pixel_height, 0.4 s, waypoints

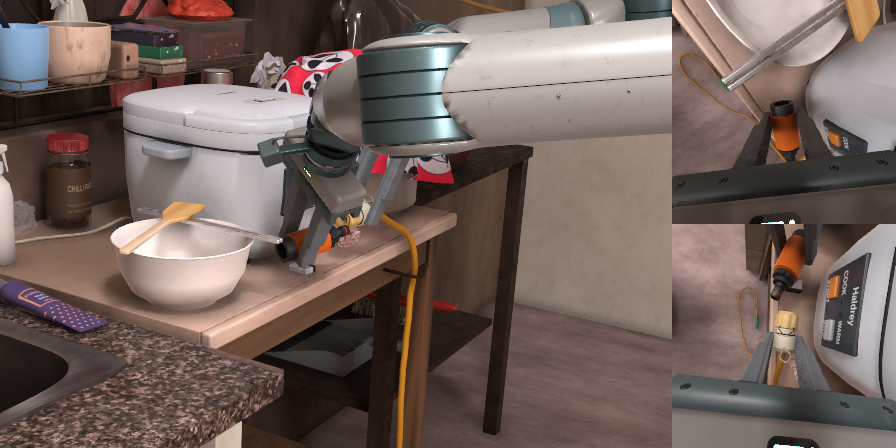R 57 384 1420, -33 94 -8, -78 -23 58, 32. L -32 404 1306, -20 83 51, -55 -53 65, 38. Camera 457, 1 27 96, 100 -5 0

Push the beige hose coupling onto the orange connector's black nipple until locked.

R361210073500499499468 L297242054509472489490
